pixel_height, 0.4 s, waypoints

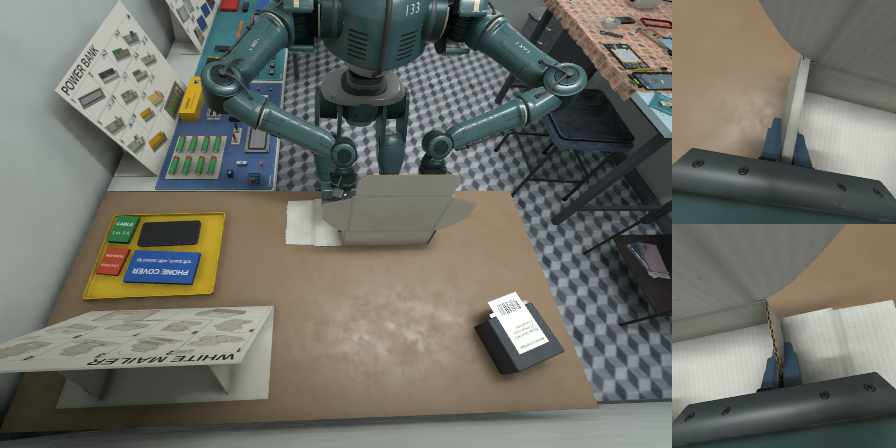R 44 707 417, 3 87 -48, -100 0 -6, 2. L 274 702 443, 2 86 -51, -100 0 -5, 9. Base. Camera 726, 3 86 51, 100 -4 0

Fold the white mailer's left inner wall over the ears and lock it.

R340227010499500500498 L419223001499501501499 B500500500
